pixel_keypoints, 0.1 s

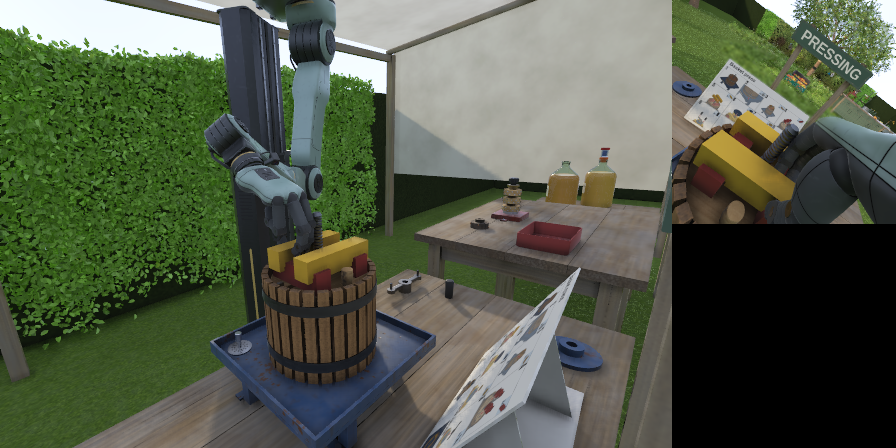R -85 40 634, 16 97 18, 72 1 -70, 31, tips 20 29 149, 30 79 150, 8 79 150, -14 52 67. Base. Camera 519, -3 -97 -26

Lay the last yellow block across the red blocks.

R445438500450529493462530509t502523494i499489497m499490497r500500500
